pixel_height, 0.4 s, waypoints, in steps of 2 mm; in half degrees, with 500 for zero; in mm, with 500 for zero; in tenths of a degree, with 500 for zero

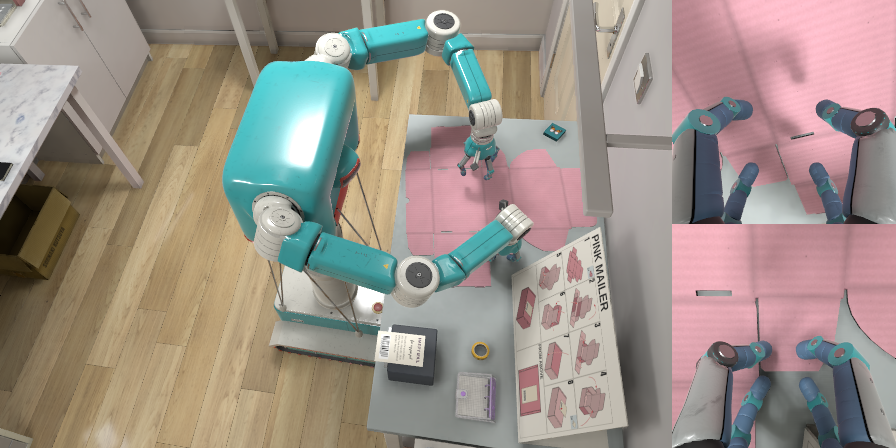R 279 1342 716, 2 98 21, 67 14 -73, 40, tips 0 -24 123, 24 0 123, 0 30 125, -28 0 124. L 248 1303 971, 0 100 0, -90 0 -44, 77, tips 0 45 123, 45 0 123, 0 -45 123, -45 0 123. Base. Camera 2160, -11 85 52, 99 12 0

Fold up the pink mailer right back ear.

R490249407502507501494t500500500i500500500m500495499r499500500 L475166425500505500500t500501500i500500500m500499500r499500500 B500500500
